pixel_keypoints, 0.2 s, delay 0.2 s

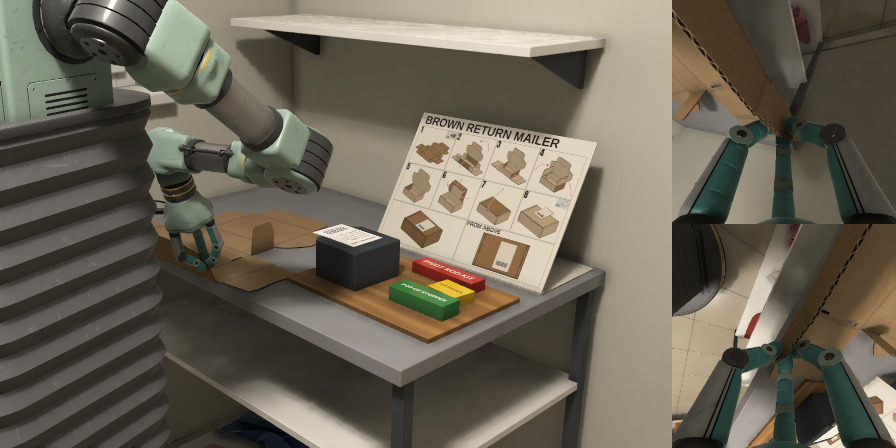R -245 71 1522, 21 83 52, 71 -49 50, 0, tips 0 -9 146, 6 4 144, -4 4 146. L -476 3 1718, 13 67 73, -50 68 -53, 0, tips 0 9 146, 5 -4 146, -5 -4 146. Base. Camera 592, 1 -95 -31

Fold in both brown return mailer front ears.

R350475500360564497378547504t500522486i477485481m525484478 L256442500269512496283490504t500478486i474516478m526517477 B500500500
